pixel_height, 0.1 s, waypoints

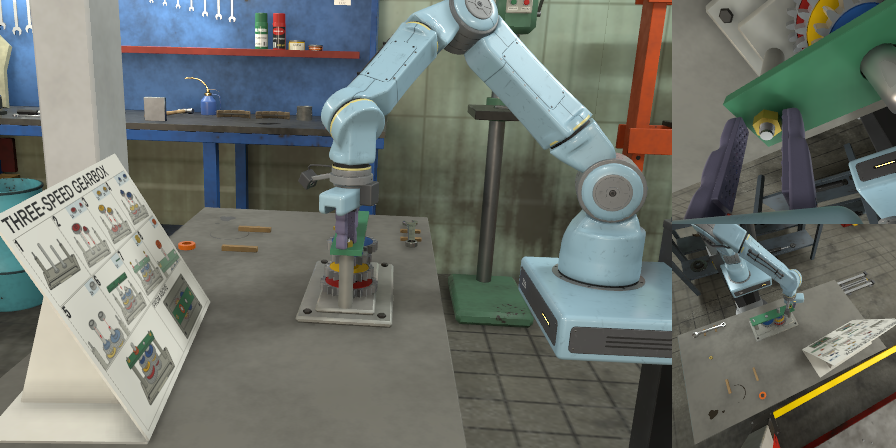R 30 307 1050, 0 100 0, 43 0 90, 27. Base. Camera 448, 1 26 96, 100 -2 0

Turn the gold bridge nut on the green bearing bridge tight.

R349235141500500500481 B500500500
